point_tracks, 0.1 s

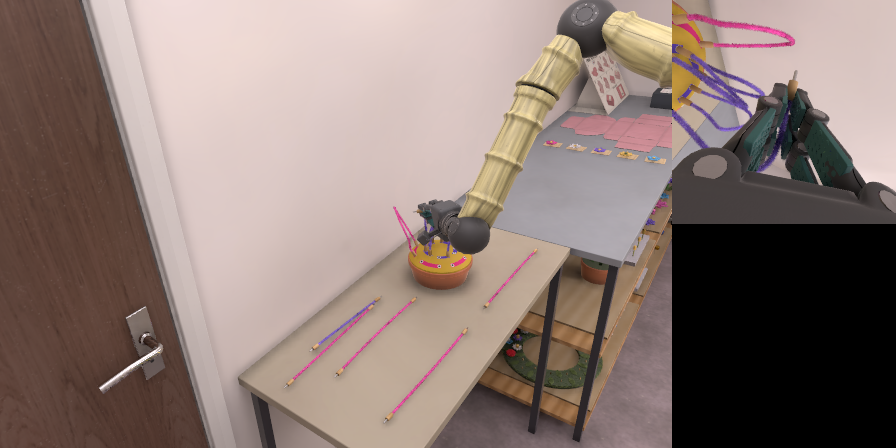R 241 -39 1316, -19 -26 95, -25 -92 -31, 6. Base. Camera 847, -8 -88 -48
0: (447.5, 220.0, 1.202)
1: (430.0, 212.7, 1.320)
2: (427.9, 203.2, 1.312)
base: (0.000, 0.000, 0.000)

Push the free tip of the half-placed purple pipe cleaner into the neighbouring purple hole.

0: (447.6, 223.0, 1.198)
1: (434.6, 217.1, 1.317)
2: (430.9, 210.6, 1.312)
